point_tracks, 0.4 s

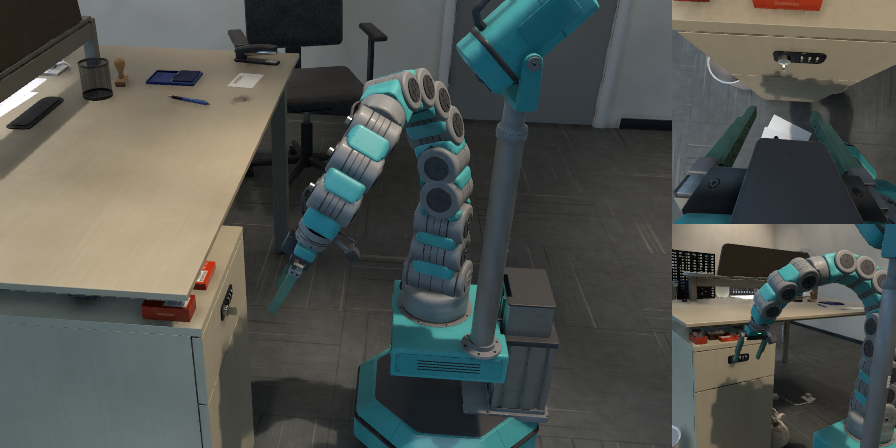R -112 136 1406, -47 77 44, 11 -44 89, 80. Camera 1450, 2 -87 -49
0: (305.2, 246.6, 1.354)
1: (272.3, 307.3, 1.362)
2: (281.7, 280.0, 1.451)

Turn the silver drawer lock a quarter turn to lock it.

done
